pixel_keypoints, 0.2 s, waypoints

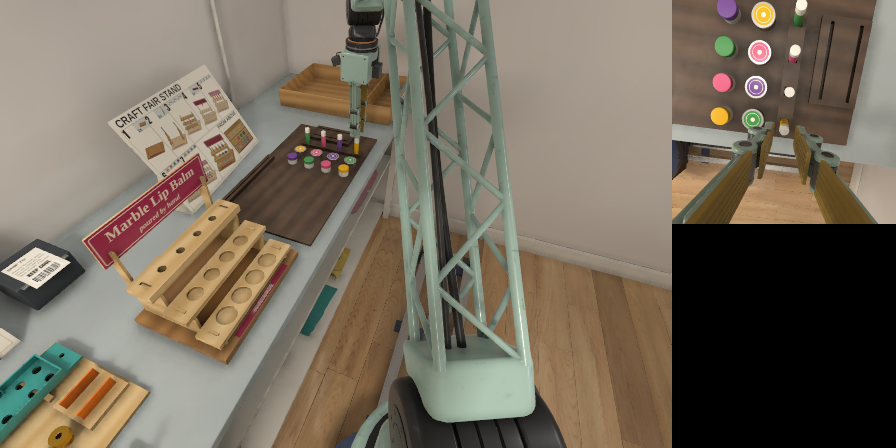R 71 -317 1085, 0 72 70, 39 -64 66, 31. Base. Head -38 44. Camera 1443, 0 -72 -70

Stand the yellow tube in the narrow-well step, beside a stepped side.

R522311514 B500500500
